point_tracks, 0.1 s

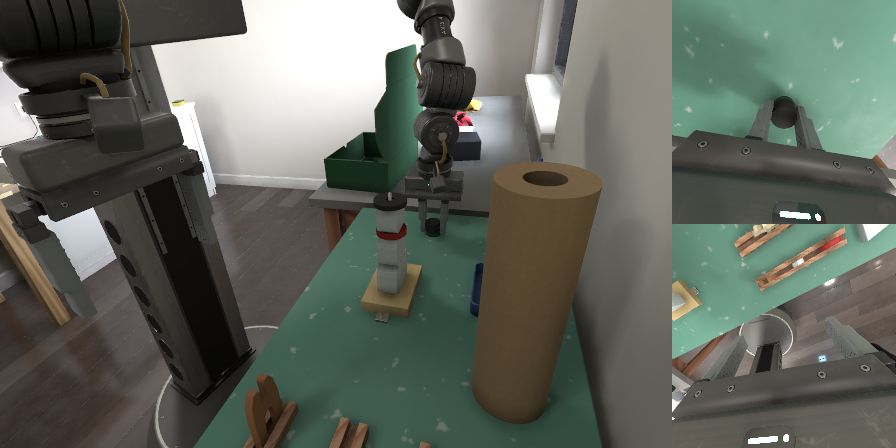R -167 34 333, 10 87 48, -57 44 -69, 110. L 210 4 795, 11 87 48, -92 -9 38, 30. Base. Camera 422, -10 -87 -48
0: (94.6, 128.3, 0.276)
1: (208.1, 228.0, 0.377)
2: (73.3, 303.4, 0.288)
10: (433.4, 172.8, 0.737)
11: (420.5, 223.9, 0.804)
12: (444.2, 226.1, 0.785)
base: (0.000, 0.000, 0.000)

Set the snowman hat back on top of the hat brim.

0: (94.5, 128.7, 0.275)
1: (208.1, 228.3, 0.377)
2: (73.2, 303.9, 0.288)
10: (433.5, 172.2, 0.737)
11: (427.6, 224.0, 0.798)
12: (437.1, 224.9, 0.790)
